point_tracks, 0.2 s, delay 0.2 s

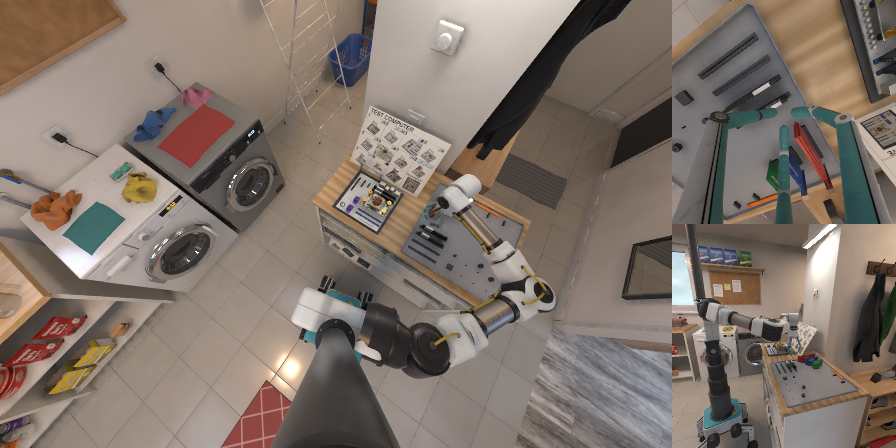R 446 -19 1043, 1 36 93, 7 -93 36, 25, tips 0 -18 199, 16 10 200, -16 10 199. Base. Camera 1064, -1 -36 -93
0: (442.1, 208.0, 0.930)
1: (431.2, 223.3, 1.035)
2: (430.4, 214.4, 1.050)
3: (0.000, -0.018, 0.199)
4: (0.016, 0.010, 0.200)
5: (-0.016, 0.010, 0.199)
base: (0.000, 0.000, 0.000)

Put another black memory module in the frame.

0: (450.4, 217.4, 0.937)
1: (436.3, 230.9, 1.043)
2: (440.2, 223.4, 1.056)
4: (0.016, 0.010, 0.199)
5: (-0.015, 0.010, 0.198)
